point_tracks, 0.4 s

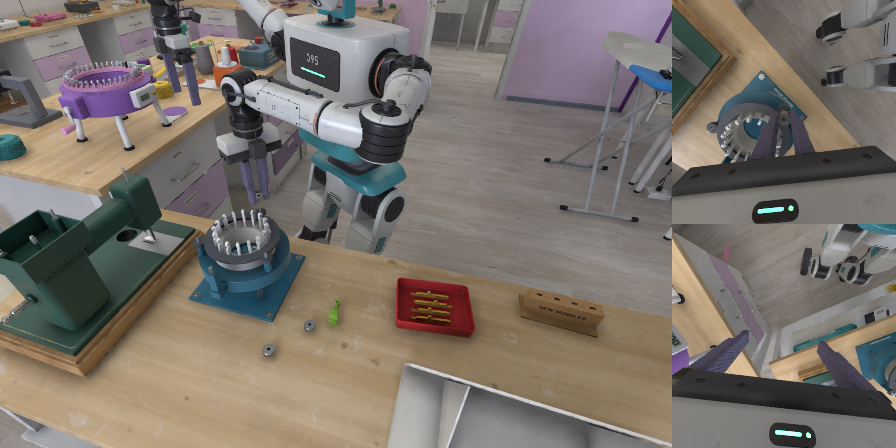R -453 -391 1056, -2 77 64, 66 49 -57, 128. L -187 -68 850, -1 77 64, 79 -39 47, 22. Base. Camera 685, 2 -77 -64
0: (173.9, 50.2, 0.979)
1: (175.1, 86.8, 1.098)
2: (195.7, 100.4, 1.014)
10: (250.5, 150.5, 0.773)
11: (265.5, 192.0, 0.860)
12: (249.9, 198.1, 0.840)
base: (0.000, 0.000, 0.000)

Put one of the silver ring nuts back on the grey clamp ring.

0: (173.9, 50.2, 0.980)
1: (175.1, 86.9, 1.099)
2: (195.7, 100.4, 1.014)
10: (251.9, 155.0, 0.779)
11: (262.3, 197.3, 0.861)
12: (255.0, 200.2, 0.851)
